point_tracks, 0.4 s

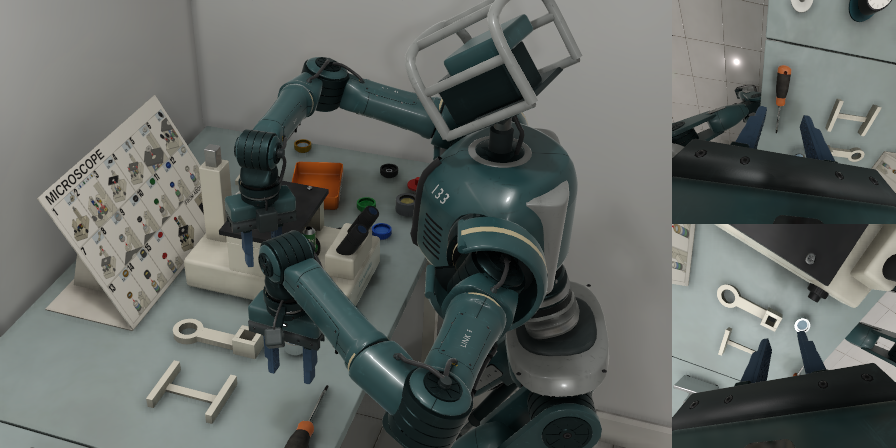R -127 55 1643, -1 83 55, 93 -19 30, 38. L -67 217 1426, 1 83 56, -92 -22 33, 48. Base. Camera 1161, -1 -82 -56
0: (259.2, 195.7, 1.577)
1: (245.8, 258.2, 1.634)
2: (277.6, 251.4, 1.652)
10: (287.6, 305.6, 1.358)
11: (270.2, 361.6, 1.438)
12: (311.1, 373.9, 1.415)
base: (0.000, 0.000, 0.000)

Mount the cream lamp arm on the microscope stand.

0: (239.2, 246.0, 1.606)
1: (235.2, 310.9, 1.651)
2: (254.4, 293.3, 1.692)
10: (287.5, 305.7, 1.358)
11: (270.1, 361.7, 1.438)
12: (311.1, 374.0, 1.415)
